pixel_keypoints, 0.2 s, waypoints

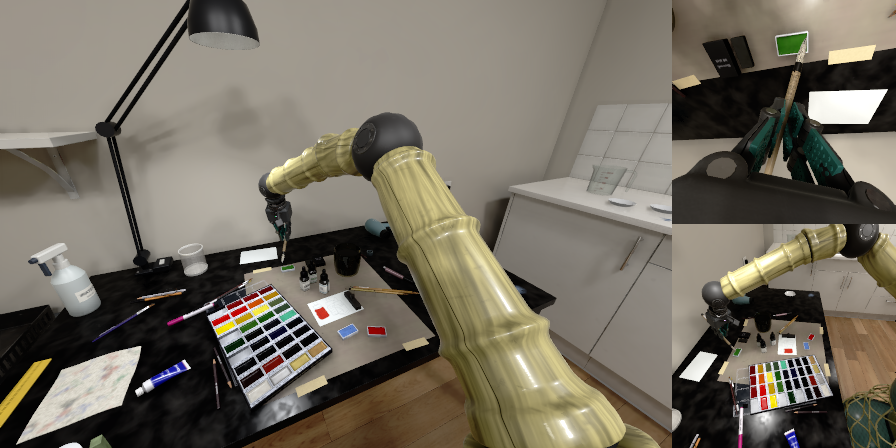R -201 38 950, 3 71 70, -100 -3 8, 10. Base. Camera 561, 0 -91 -42

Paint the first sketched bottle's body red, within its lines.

R441481503448515503444515502 B500500500
